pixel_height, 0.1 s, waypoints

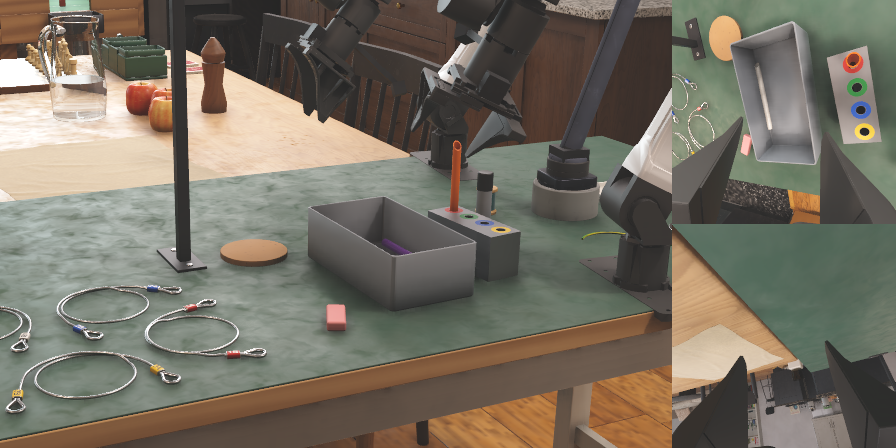R -24 397 1819, -58 78 -25, 32 -6 -95, 75. L 140 325 1365, -43 90 8, 90 43 7, 75. Camera 505, 1 31 95, 100 -2 0

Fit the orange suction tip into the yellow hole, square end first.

L469114199486537493500
